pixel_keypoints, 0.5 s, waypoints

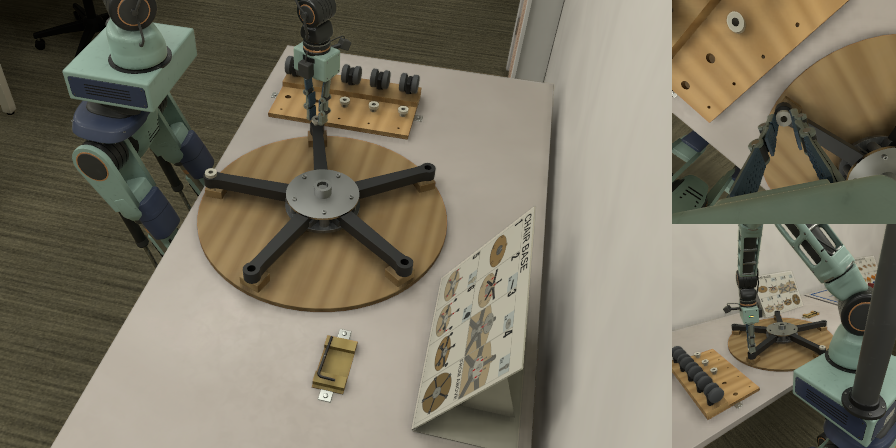R -47 -274 1757, -1 72 70, 79 44 -43, 24. Base. Camera 1116, 1 -71 -70

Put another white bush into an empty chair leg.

R480282508475339506485347509 B500500500
